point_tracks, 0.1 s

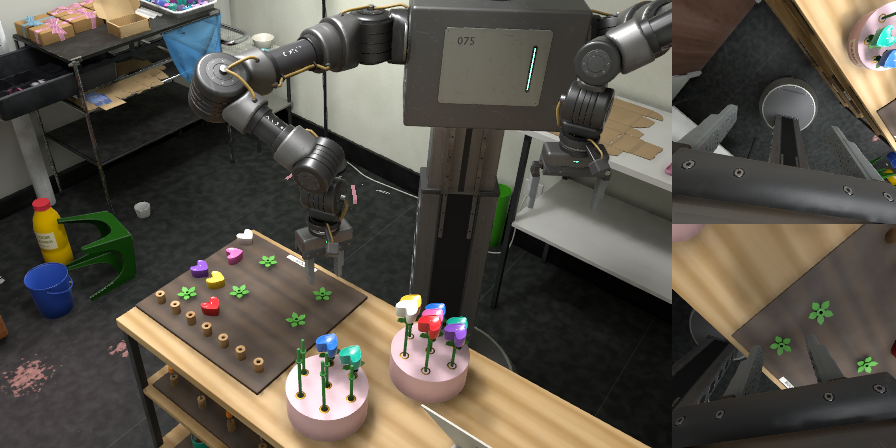R -25 106 1389, -1 80 60, -90 25 -35, 52. L 439 -42 1263, -1 80 60, -100 -5 6, 110. Camera 1043, 0 -80 -60
0: (323.1, 228.0, 1.317)
1: (338.6, 268.1, 1.402)
2: (307.8, 277.5, 1.377)
10: (575.4, 147.4, 1.191)
11: (527.4, 199.6, 1.266)
12: (595.5, 202.7, 1.259)

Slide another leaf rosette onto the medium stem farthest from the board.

0: (322.2, 232.9, 1.373)
1: (337.6, 271.9, 1.456)
2: (306.8, 278.8, 1.437)
10: (575.3, 147.4, 1.191)
11: (527.3, 199.6, 1.266)
12: (595.4, 202.7, 1.259)
